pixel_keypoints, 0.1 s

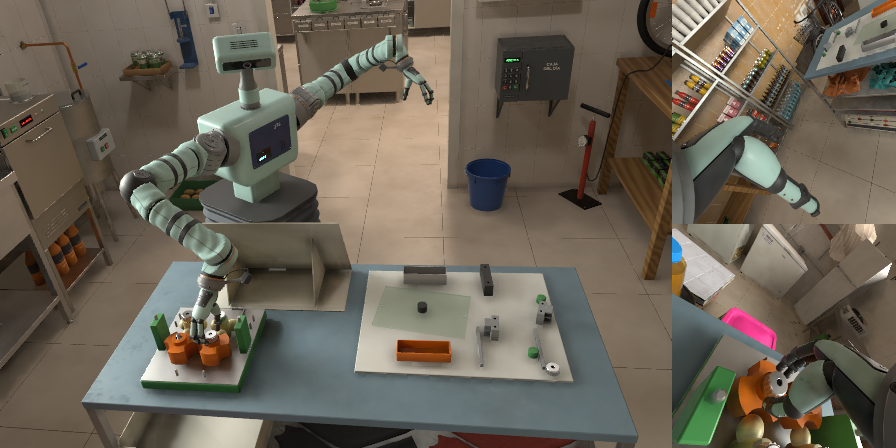R -305 268 1324, 8 85 53, -51 49 -71, 36, tips 12 15 104, 20 64 105, 5 64 105. L 286 -440 1936, 9 85 52, -78 -27 56, 81, tips 13 10 103, 18 -89 104, 3 -89 105. Base. Camera 1003, -9 -85 -53

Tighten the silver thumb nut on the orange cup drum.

R364605500382650503367676497t500500500i500501500m499501500 L579264500t500500500 B500500500
